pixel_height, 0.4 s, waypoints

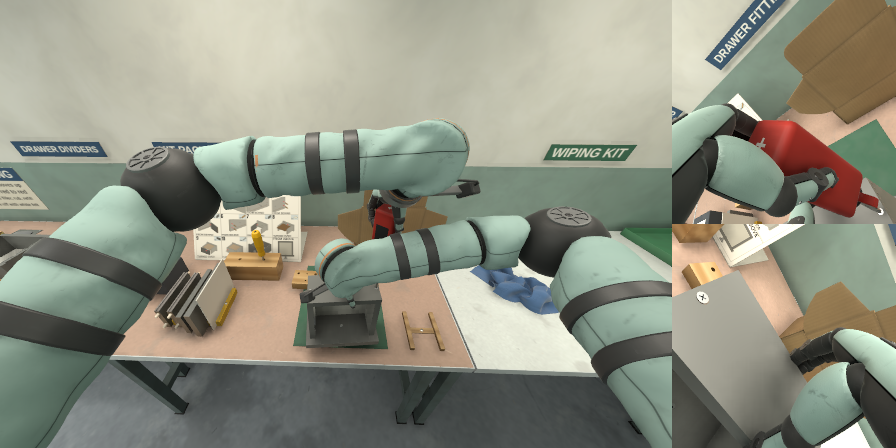R 29 439 345, 22 98 1, -8 1 100, 74, tips 10 -3 105, 16 84 105, 2 84 105. L 89 262 350, -2 100 1, 26 2 -97, 27, tips 35 -19 102, 14 -62 105, 3 -55 103. Base. Camera 631, 0 59 81, 100 0 0

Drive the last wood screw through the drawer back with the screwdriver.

R347289184500498500485t506552492i501465499m502481499 L381228363499501501485t485459481i502532488m502510496 B500500500
